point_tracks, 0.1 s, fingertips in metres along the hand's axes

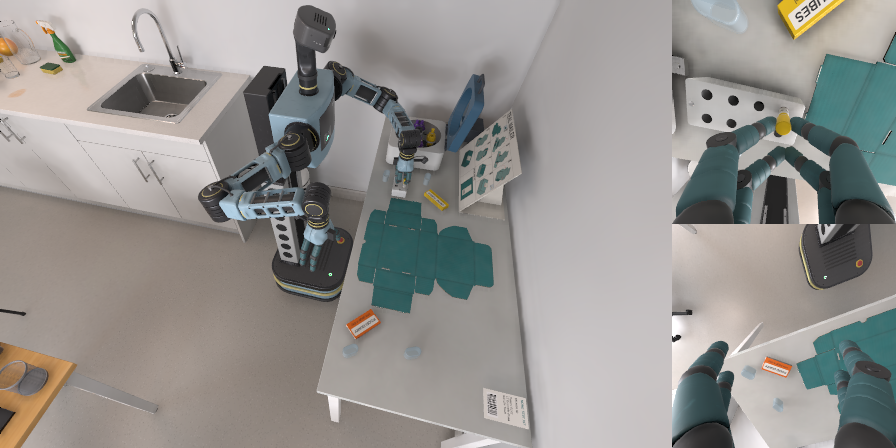R -46 76 984, 1 61 79, 56 -65 50, 112, tips 19 -66 131, 19 66 131, -19 66 131, -19 -66 131. L 287 -193 1426, 1 61 79, -2 79 -61, 10, tips 19 12 131, 19 -14 131, -19 -4 131, -19 7 130. Base. Camera 1094, -1 -61 -79
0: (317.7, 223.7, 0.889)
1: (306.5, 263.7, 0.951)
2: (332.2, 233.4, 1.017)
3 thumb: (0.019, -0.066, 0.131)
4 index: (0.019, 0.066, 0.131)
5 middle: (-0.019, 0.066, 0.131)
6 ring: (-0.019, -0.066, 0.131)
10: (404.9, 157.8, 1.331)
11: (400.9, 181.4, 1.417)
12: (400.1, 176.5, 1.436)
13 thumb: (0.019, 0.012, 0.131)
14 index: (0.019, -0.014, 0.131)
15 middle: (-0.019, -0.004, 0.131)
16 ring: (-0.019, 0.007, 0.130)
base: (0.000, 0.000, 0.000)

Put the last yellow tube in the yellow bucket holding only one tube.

0: (317.7, 223.8, 0.889)
1: (306.5, 263.7, 0.951)
2: (332.2, 233.5, 1.017)
10: (405.9, 153.4, 1.316)
11: (401.6, 176.6, 1.405)
12: (401.1, 173.4, 1.417)
13 thumb: (0.019, 0.002, 0.126)
14 index: (0.019, 0.003, 0.123)
15 middle: (-0.019, 0.011, 0.122)
16 ring: (-0.019, -0.007, 0.122)
